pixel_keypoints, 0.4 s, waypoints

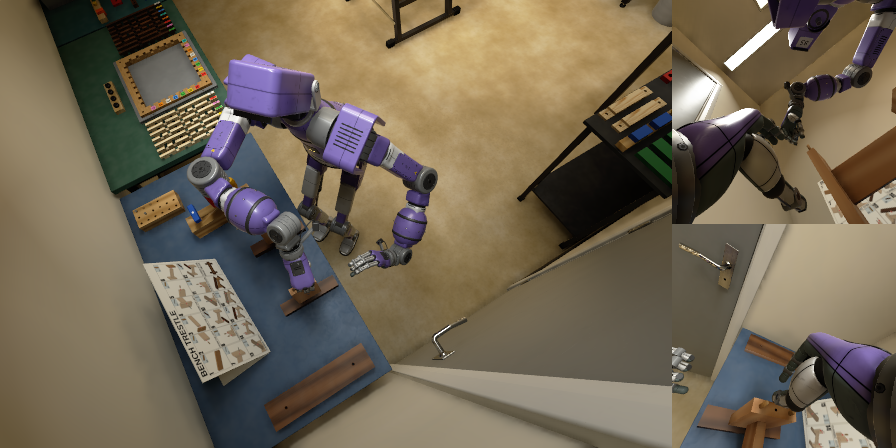R -81 171 1061, 5 36 93, 27 89 -36, 6, tips 15 31 125, 16 62 126, 6 43 74, -10 40 66. L 58 156 1203, -85 50 -15, 8 41 91, 87, tips 15 4 124, 21 -98 125, 4 -98 125, -12 -98 122. Base. Camera 2111, -6 -36 -93

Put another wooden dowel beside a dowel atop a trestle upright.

R469575550472580546475597544t500500500i500500500m500500501r500500500 L545540500516574503515559496t500500500m500500500r500500500 B500500500
